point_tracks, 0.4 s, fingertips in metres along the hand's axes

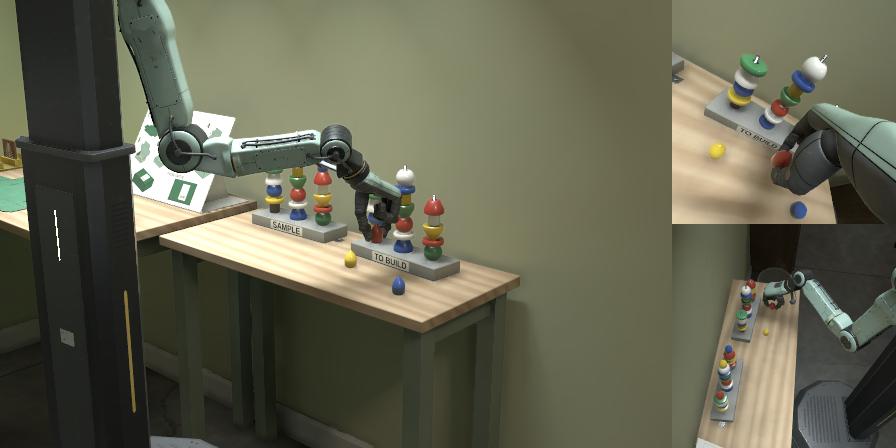R 96 20 2131, 1 96 28, 84 -16 52, 12, tips 19 34 148, 21 77 150, 8 53 77, -13 51 69. Camera 738, 0 -96 -28
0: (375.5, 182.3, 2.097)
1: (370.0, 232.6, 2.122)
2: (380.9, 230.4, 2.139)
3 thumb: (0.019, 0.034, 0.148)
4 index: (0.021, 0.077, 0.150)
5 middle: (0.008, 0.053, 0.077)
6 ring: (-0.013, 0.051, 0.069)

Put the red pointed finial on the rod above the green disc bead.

0: (369.3, 171.0, 2.112)
1: (366.3, 220.8, 2.139)
2: (371.5, 219.0, 2.153)
3 thumb: (0.021, 0.051, 0.143)
4 index: (0.024, 0.060, 0.145)
5 middle: (0.008, 0.054, 0.075)
6 ring: (-0.013, 0.051, 0.067)
